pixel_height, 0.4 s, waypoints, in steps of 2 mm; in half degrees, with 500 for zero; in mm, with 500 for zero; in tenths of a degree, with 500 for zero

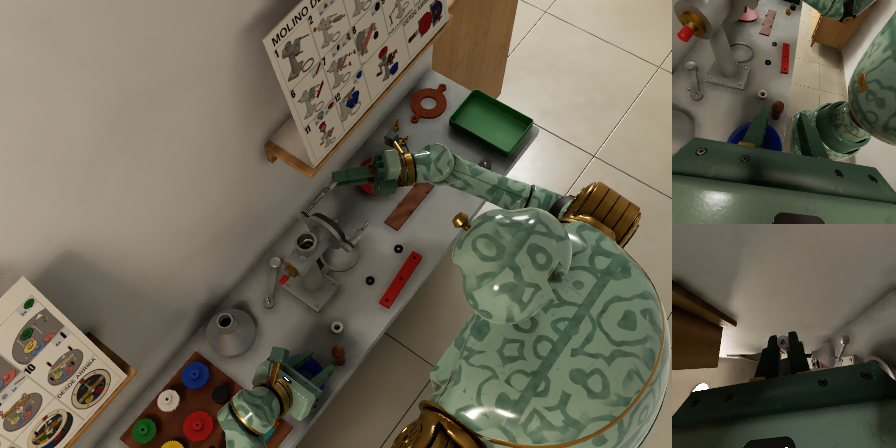R -87 1367 837, -98 -11 -19, -13 98 11, 15. L -126 1381 455, 49 61 62, 79 0 -62, 39. Base. Camera 2315, -6 88 47, 100 7 0

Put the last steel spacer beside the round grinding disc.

R333181475500500500486 L316363467 B500500500
